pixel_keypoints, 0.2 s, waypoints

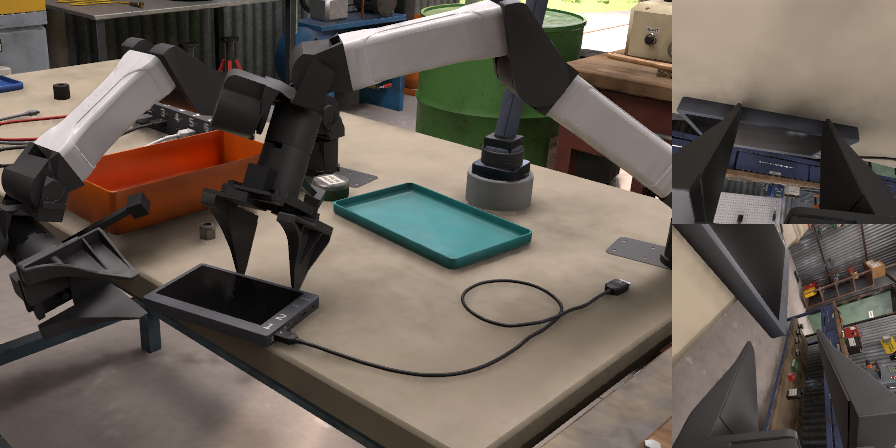R -230 78 971, 69 44 -57, -1 -78 -62, 58. L -79 61 1018, -28 96 -10, 87 21 -44, 75. Camera 457, 2 -93 -38

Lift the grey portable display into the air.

L461432499467588499401560499
